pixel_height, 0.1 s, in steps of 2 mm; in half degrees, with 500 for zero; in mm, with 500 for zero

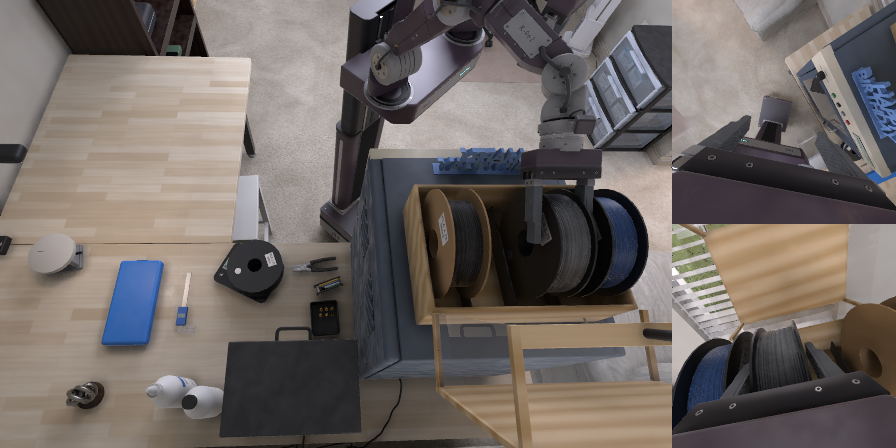R 401 553 256, 2 50 -87, -100 0 -3, 71. L 485 553 724, 0 100 0, -69 0 -73, 110. Camera 2093, 4 90 44, 100 -4 0

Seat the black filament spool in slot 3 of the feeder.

R556229772 L537048770500500500500
